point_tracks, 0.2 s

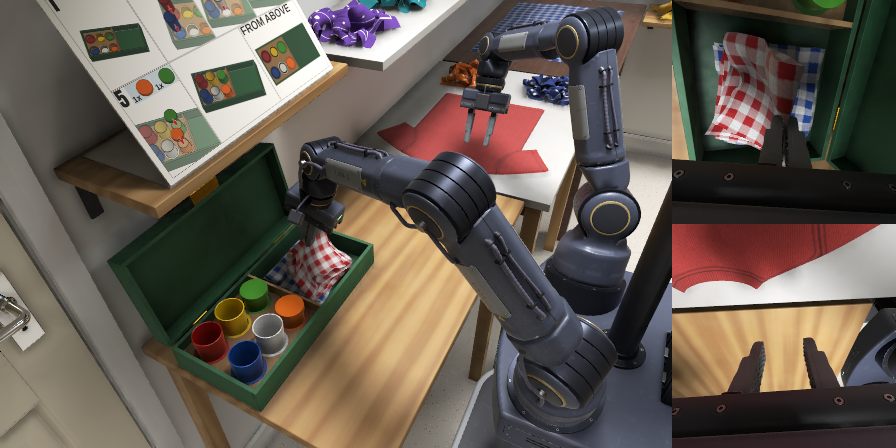R 360 -217 1291, -14 95 29, 87 26 -41, 38. L -59 31 1056, -17 66 73, -84 -48 24, 3. Base. Camera 802, -8 -77 -64
0: (486.8, 90.3, 1.256)
1: (464.7, 136.2, 1.303)
2: (487.3, 140.5, 1.279)
10: (315.0, 197.8, 0.968)
11: (302.3, 234.9, 1.059)
12: (311.3, 240.3, 1.054)
base: (0.000, 0.000, 0.000)

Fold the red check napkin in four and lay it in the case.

0: (486.8, 90.3, 1.256)
1: (464.8, 136.2, 1.303)
2: (487.4, 140.5, 1.279)
10: (308.0, 201.4, 0.983)
11: (298.6, 239.1, 1.073)
12: (306.4, 243.5, 1.068)
